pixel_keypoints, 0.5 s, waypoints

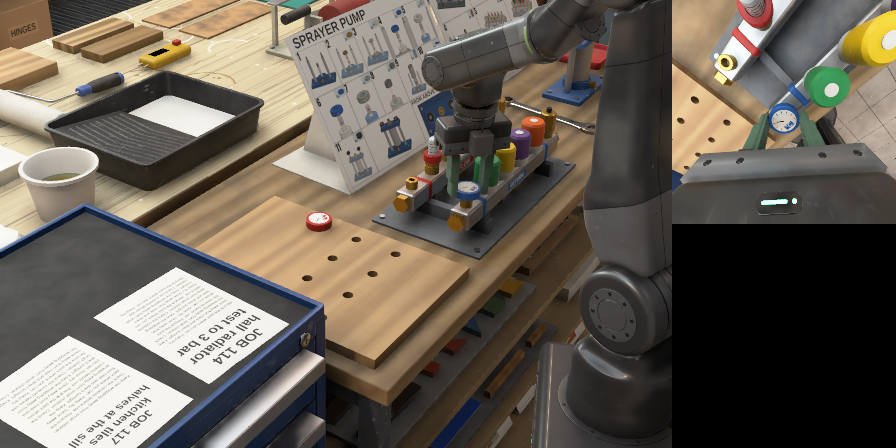R 214 -61 1515, -1 85 53, 97 -13 22, 42. Base. Camera 846, 0 -85 -53

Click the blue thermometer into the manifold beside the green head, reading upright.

R635352504614455505645449503
